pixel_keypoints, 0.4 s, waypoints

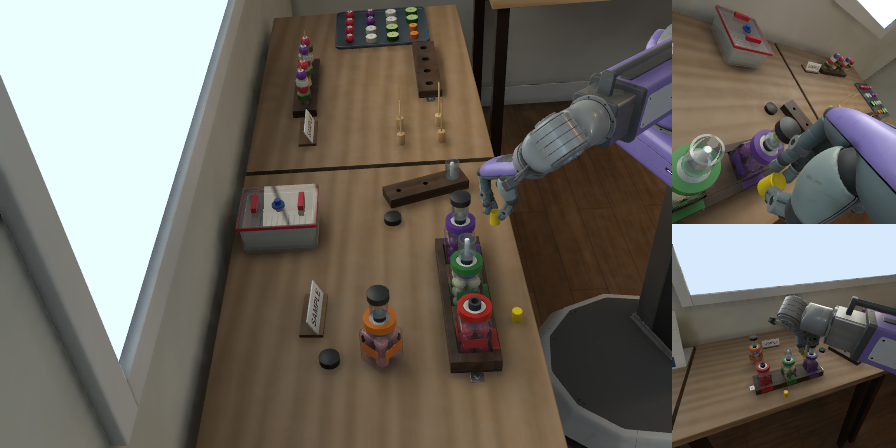R 288 -26 1369, 9 76 64, -57 -48 66, 11, tips 14 34 121, 23 60 122, 6 60 123, -8 28 64, -17 31 56. Base. Camera 1071, -9 -77 -64

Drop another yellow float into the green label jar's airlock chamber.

R638399469641485474632480467t502511496i499495499m500495498r500500499l500500501
